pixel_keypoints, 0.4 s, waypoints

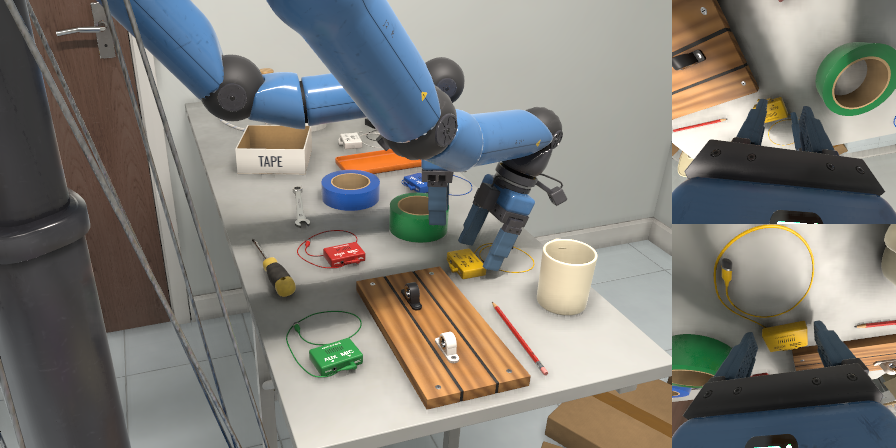R 248 45 1157, -34 87 35, 30 45 -84, 80. L 176 -23 1147, 6 88 46, 22 -47 86, 46. Base. Camera 625, -1 -88 -48

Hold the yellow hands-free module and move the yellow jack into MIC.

R674384458633460467660503466 L601314463602408465598431464 B500500500
